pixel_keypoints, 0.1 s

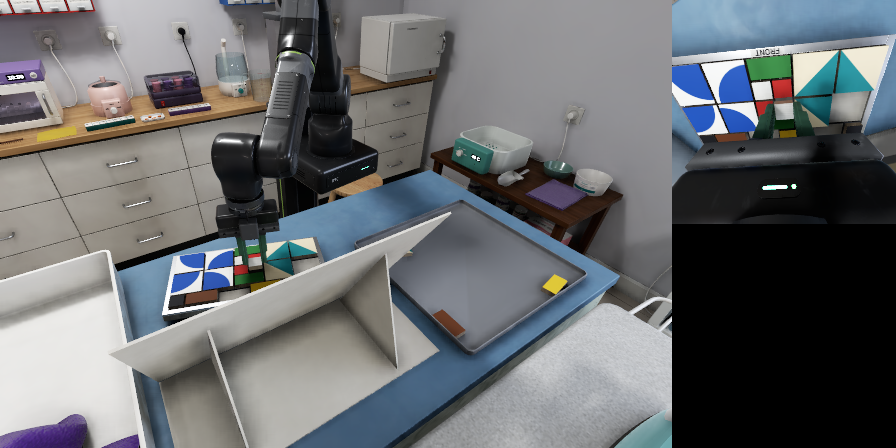R -168 67 741, -1 81 58, 97 -13 19, 26. Base. Camera 541, 1 -81 -58

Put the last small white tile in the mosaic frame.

R410477503409552503428548502 B500500500
